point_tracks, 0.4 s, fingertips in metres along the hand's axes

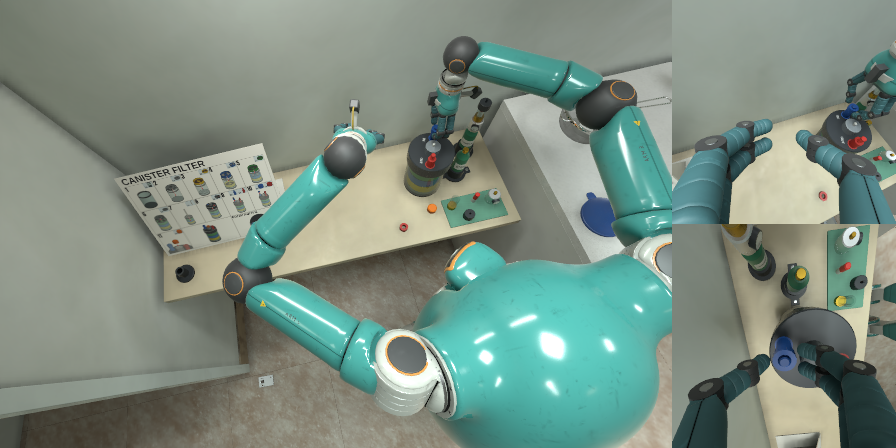R 284 -273 902, 7 37 93, 15 91 -38, 29, tips 0 -24 145, 12 22 146, -12 23 147. L 56 -214 752, 18 -43 88, 98 13 -13, 25, tips 0 22 145, 12 -20 146, -12 -20 147. Base. Camera 988, -8 -37 -93
0: (446.4, 94.2, 0.791)
1: (433.5, 118.9, 0.911)
2: (438.2, 133.0, 0.892)
3 thumb: (0.000, -0.024, 0.145)
4 index: (0.012, 0.022, 0.146)
5 middle: (-0.012, 0.023, 0.147)
10: (352.4, 142.7, 0.646)
11: (368.5, 132.7, 0.749)
12: (349.4, 131.0, 0.755)
13 thumb: (0.000, 0.022, 0.145)
14 index: (0.012, -0.020, 0.146)
15 middle: (-0.012, -0.020, 0.147)
base: (0.000, 0.000, 0.000)

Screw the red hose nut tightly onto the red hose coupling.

0: (447.0, 94.3, 0.791)
1: (434.5, 120.5, 0.910)
2: (438.2, 131.6, 0.895)
3 thumb: (0.000, -0.018, 0.145)
4 index: (0.012, 0.017, 0.146)
5 middle: (-0.012, 0.016, 0.147)
10: (352.4, 142.8, 0.646)
11: (368.5, 132.7, 0.749)
12: (349.4, 131.0, 0.755)
13 thumb: (0.000, 0.021, 0.146)
14 index: (0.012, -0.021, 0.146)
